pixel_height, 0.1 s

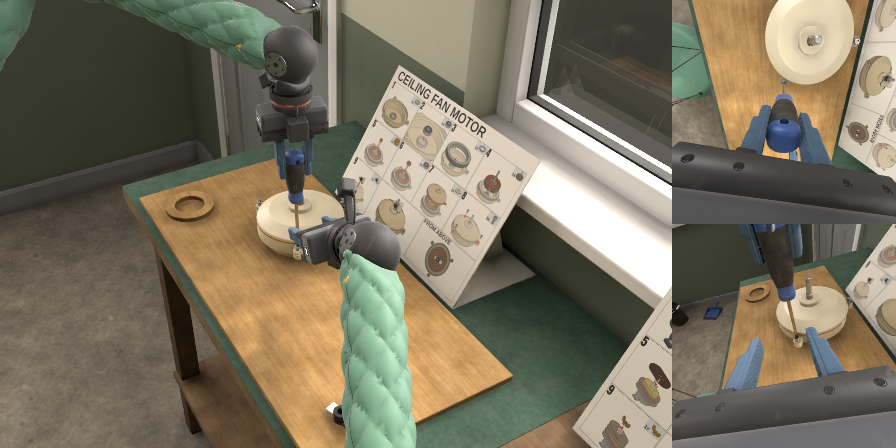R -43 773 1031, -43 41 80, 88 0 48, 52. L -73 707 1113, 0 100 0, 96 0 29, 32. Base. Camera 936, 0 60 80, 100 0 0

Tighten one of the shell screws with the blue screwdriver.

R310228163 L294169226500549500491 B500500500
